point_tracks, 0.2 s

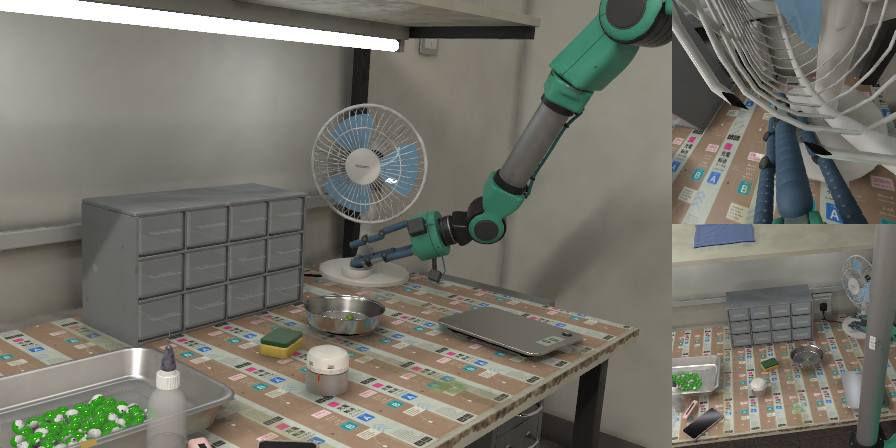R 53 70 1694, -89 27 37, 14 -61 78, 37. Camera 450, 5 -98 -19
0: (408.1, 240.5, 1.650)
1: (357.1, 262.5, 1.672)
2: (360.0, 246.2, 1.716)

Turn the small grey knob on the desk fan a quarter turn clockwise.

0: (408.2, 240.3, 1.650)
1: (357.4, 261.2, 1.675)
2: (360.0, 246.9, 1.714)
